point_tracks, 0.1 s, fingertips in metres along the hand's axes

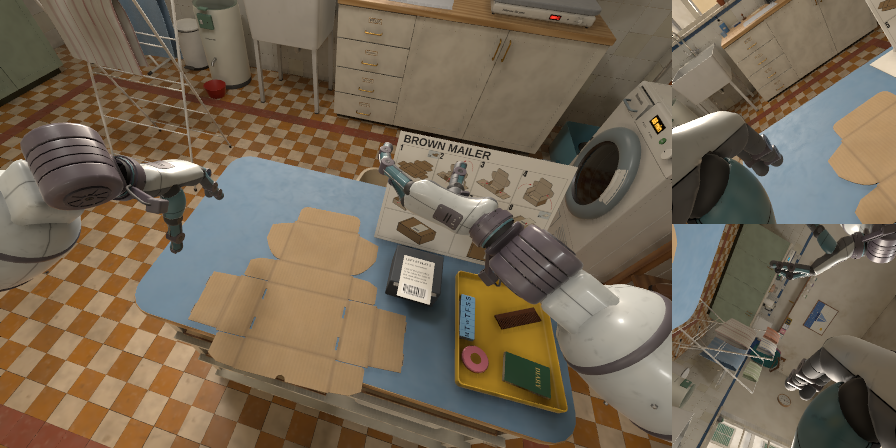R 164 -113 578, 5 -75 66, -99 -13 -7, 119, tips 21 -14 152, 30 130 154, 6 130 154. L -282 -15 626, -5 61 79, -28 75 -60, 119, tips 22 14 152, 30 -130 154, 6 -130 154. Base. Camera 730, 5 -61 -79
0: (432.7, 208.8, 0.499)
1: (458.5, 167.8, 0.583)
2: (386.3, 157.1, 0.573)
3 thumb: (0.021, -0.014, 0.152)
4 index: (0.030, 0.130, 0.154)
5 middle: (0.006, 0.130, 0.154)
10: (174.0, 171.2, 0.531)
11: (175.4, 242.7, 0.584)
12: (213.2, 191.8, 0.668)
13 thumb: (0.022, 0.014, 0.152)
14 index: (0.030, -0.130, 0.154)
15 middle: (0.006, -0.130, 0.154)
base: (0.000, 0.000, 0.000)

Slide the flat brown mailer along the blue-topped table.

0: (436.0, 206.4, 0.504)
1: (458.5, 185.3, 0.608)
2: (391.4, 165.0, 0.599)
5 middle: (0.006, 0.130, 0.155)
10: (174.1, 171.1, 0.532)
11: (175.5, 242.5, 0.584)
12: (213.3, 191.7, 0.668)
